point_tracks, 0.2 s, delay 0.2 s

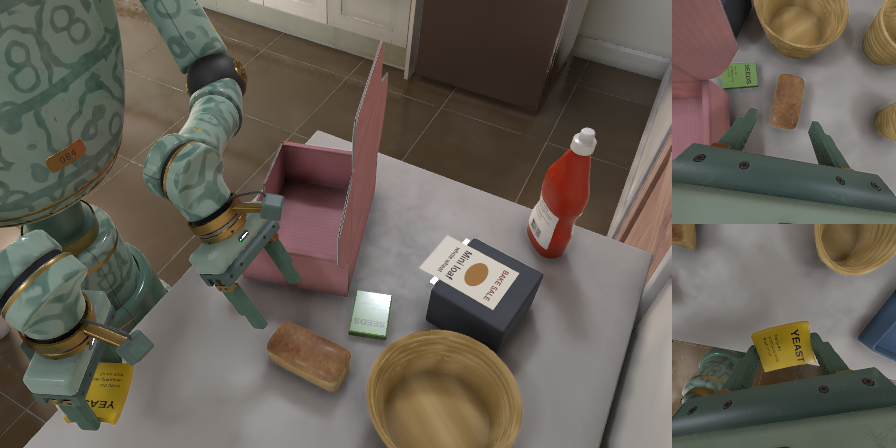R -274 191 701, 0 67 74, -7 74 -67, 70. L -82 97 803, 46 76 46, -49 65 -59, 73. Base. Camera 781, 0 -67 -74
0: (64.4, 331.9, 0.612)
1: (111.3, 353.5, 0.731)
2: (85.6, 424.6, 0.671)
10: (224.3, 227.6, 0.748)
11: (253.7, 321.8, 0.775)
12: (291.9, 271.7, 0.830)
base: (0.000, 0.000, 0.000)

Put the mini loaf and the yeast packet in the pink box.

0: (43.5, 348.7, 0.586)
1: (83.7, 369.6, 0.704)
2: (80.3, 442.6, 0.646)
10: (236.1, 258.1, 0.766)
11: (263.9, 349.4, 0.793)
12: (301.1, 298.8, 0.847)
